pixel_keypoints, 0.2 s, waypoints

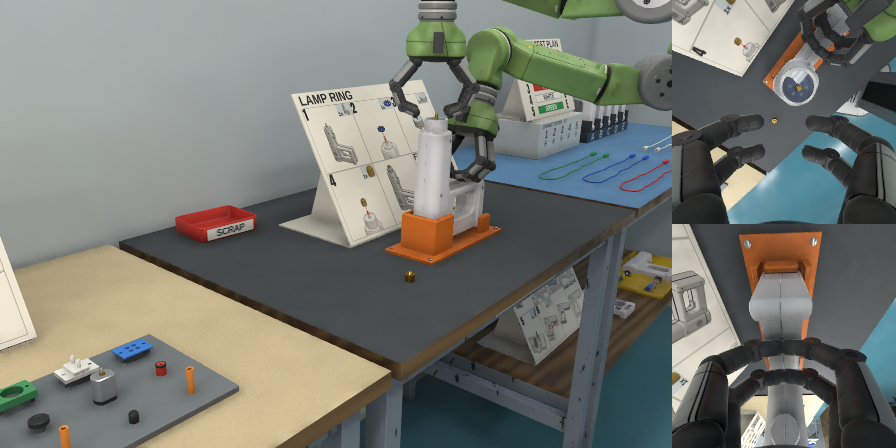R 225 -79 1168, -26 97 2, 74 21 -63, 0, tips 18 -6 129, 18 5 129, -18 6 131, -18 -6 130. L 155 -174 1021, -1 95 32, 100 2 -4, 40, tips 19 28 131, 18 -28 130, -18 -28 131, -18 28 130. Base. Camera 399, 1 -95 -31

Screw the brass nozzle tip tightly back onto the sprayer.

R636344501614436501624439501t500506497i500490495m500489493r500511493 L592262467608378468567377468t500501500i500500500m500500500r500500500 B500500500
